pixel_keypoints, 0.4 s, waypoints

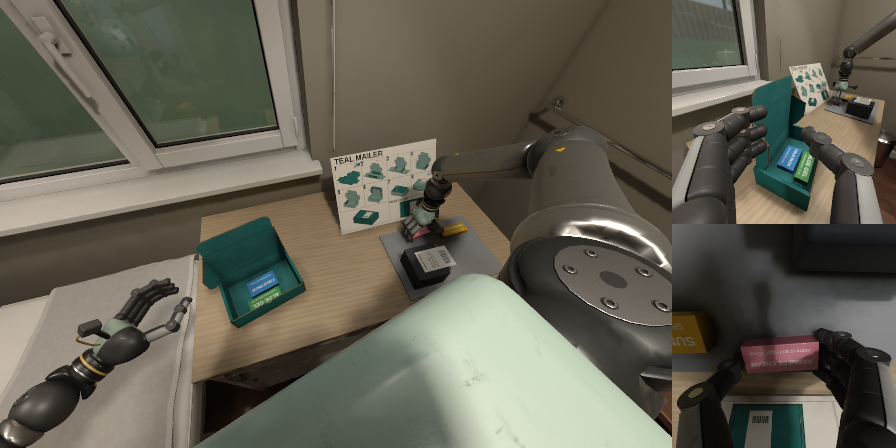R 321 28 926, 0 61 79, -93 29 -21, 79, tips 0 -52 145, 23 43 147, 0 44 147, -23 40 146. L -363 163 534, 54 -61 58, 84 47 -27, 38, tips 0 29 145, 23 -28 147, 0 -27 146, -23 -27 147. Base. Head -30 52. Camera 778, 0 -61 -79

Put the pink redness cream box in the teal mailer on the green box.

R594466450593493454574503457t500510500i500493500m500492500r500496500 L283678500347616502332596498t500500500i500500499m500500500r500500500
